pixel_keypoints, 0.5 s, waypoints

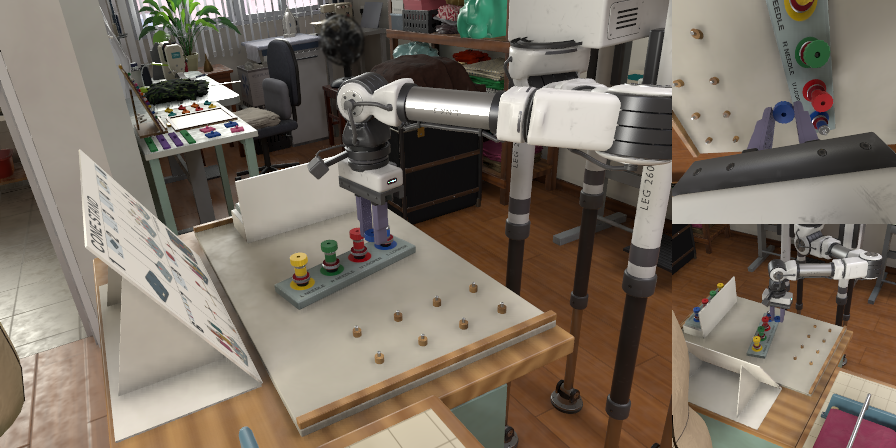R 62 14 881, 9 90 43, -56 -31 77, 28. Base. Camera 501, -10 -89 -44

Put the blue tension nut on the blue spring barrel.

R541377579551474592541472560 B500500500
